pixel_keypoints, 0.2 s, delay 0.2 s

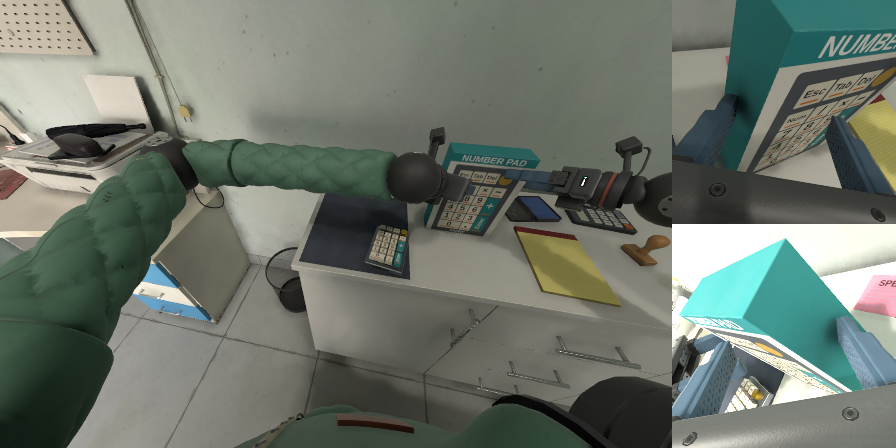R 404 -100 498, -58 -30 76, 77 8 63, 82. L 276 -94 532, 70 -8 71, 67 41 -61, 73. Camera 467, 0 -71 -70

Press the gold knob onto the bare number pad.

R758449496673427497684440492 L596439496635452498598435492
